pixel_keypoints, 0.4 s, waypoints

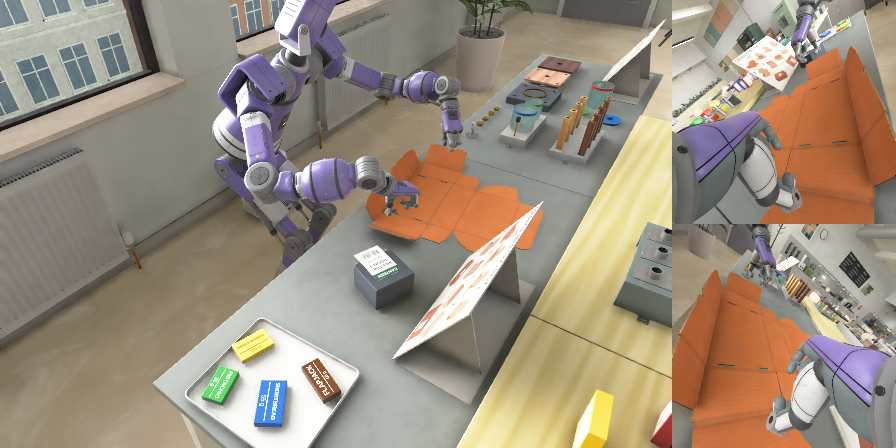R 199 -38 1385, 15 75 65, 88 -40 26, 25, tips 19 20 106, 16 76 108, 6 44 74, -10 40 66. L 398 -264 1656, 6 85 52, -5 -52 85, 25, tips 19 -19 106, 16 -75 107, 6 -44 74, -10 -40 66. Base. Camera 925, -3 -78 -62

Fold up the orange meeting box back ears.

R579440480577497475591483479t498498500i500500500m500500500r499500500 L627342491626388492628397486t498501500i500500500m500501500r500500500 B500500500
